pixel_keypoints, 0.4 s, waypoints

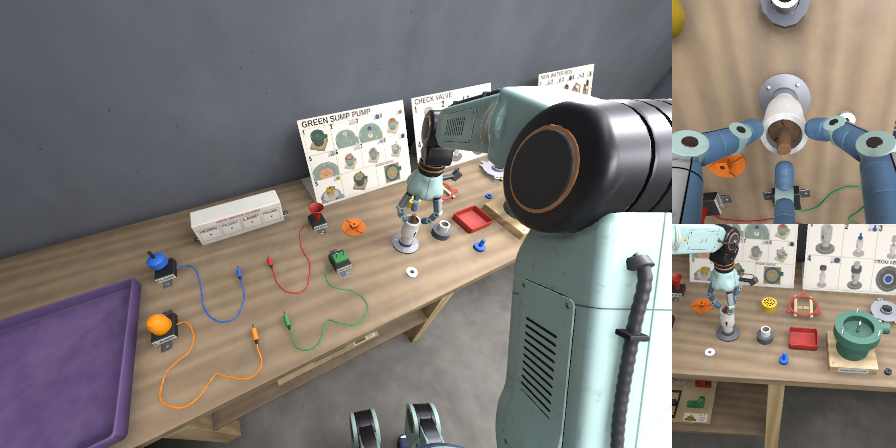R 223 -27 690, 0 68 73, -20 72 -66, 42, tips 0 -29 146, 25 14 146, -25 15 147. Camera 618, 0 -68 -73

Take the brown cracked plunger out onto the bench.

R589433500577476495577494506t500506500i495497500m506496500
